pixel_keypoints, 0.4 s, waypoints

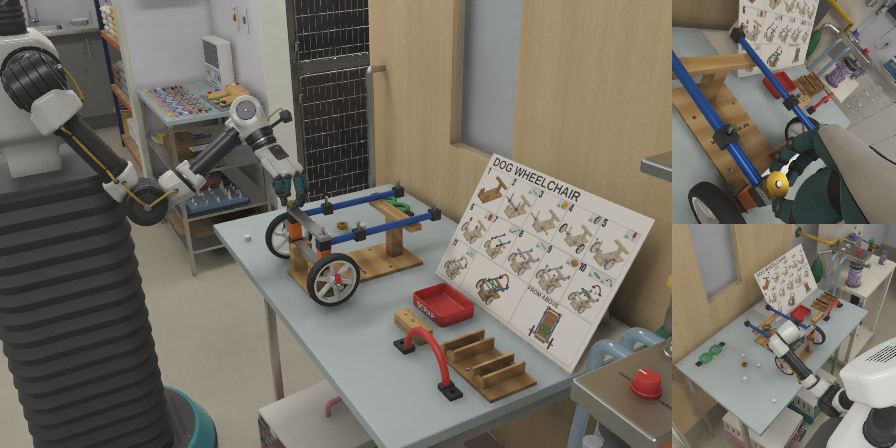R -102 -50 1466, 5 91 42, 74 24 -62, 16, tips 9 31 123, 28 63 125, 5 60 124, -11 43 56, -22 42 51. Base. Camera 734, -5 -91 -42

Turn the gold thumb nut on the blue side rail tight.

R451390500452463498458466503t520535482i492478491m500490495r500500500l501500500 B500500500
